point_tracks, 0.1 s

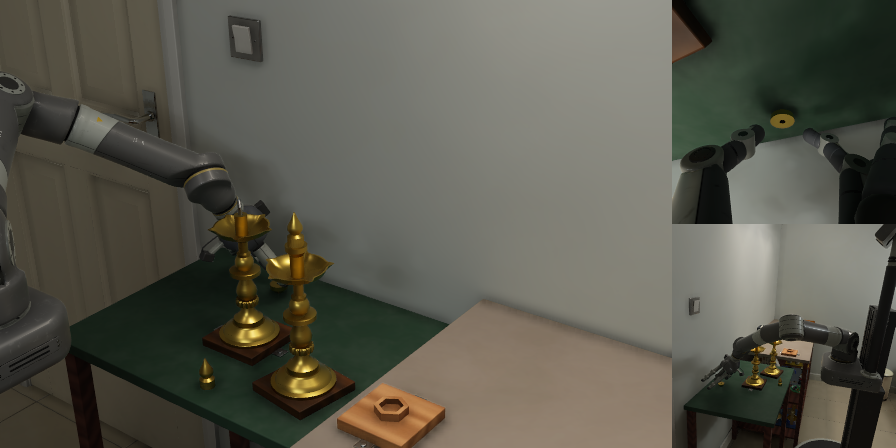R -132 95 2098, 43 66 62, -50 -40 77, 51, tips 0 -38 176, 30 125 157, 0 36 178, -30 124 157. Base. Camera 1002, -3 -91 -41
0: (243.7, 230.9, 2.024)
1: (279.5, 276.1, 2.071)
2: (264.0, 261.3, 2.126)
3: (0.000, -0.038, 0.176)
4: (0.030, 0.125, 0.157)
5: (0.000, 0.036, 0.178)
6: (-0.030, 0.124, 0.157)
base: (0.000, 0.000, 0.000)

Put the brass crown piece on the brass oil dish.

0: (246.2, 237.8, 2.032)
1: (281.9, 282.7, 2.079)
2: (266.3, 267.7, 2.134)
4: (0.030, 0.125, 0.156)
6: (-0.030, 0.124, 0.158)
